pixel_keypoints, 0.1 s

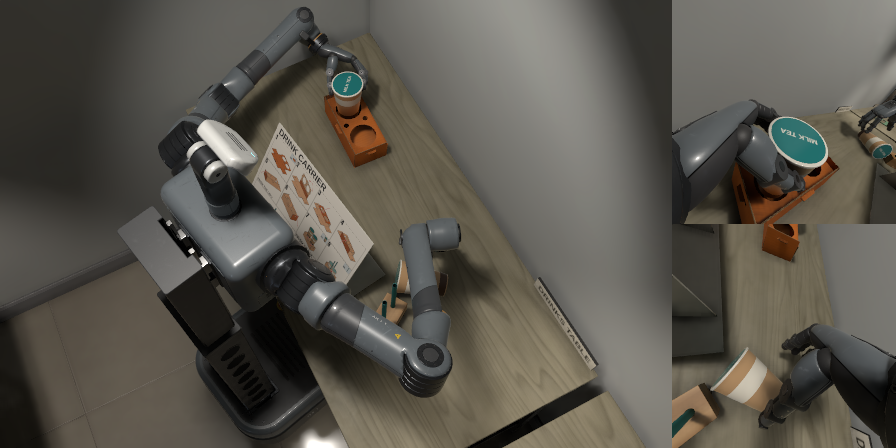R 234 89 1807, -3 72 69, 12 -68 72, 96, tips 17 -12 122, 29 103 125, 6 107 125, -18 107 121. L 33 -390 2008, 16 98 11, -99 17 -2, 73, tips 16 0 124, 28 -92 125, 6 -88 125, -16 -86 121. Base. Camera 1792, -4 -43 -90

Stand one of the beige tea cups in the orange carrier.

R595500500t500500500i501503499m500500500r500500500 L504240510497306510523299510t502485501i503506500m498510499r500499500 B500500500
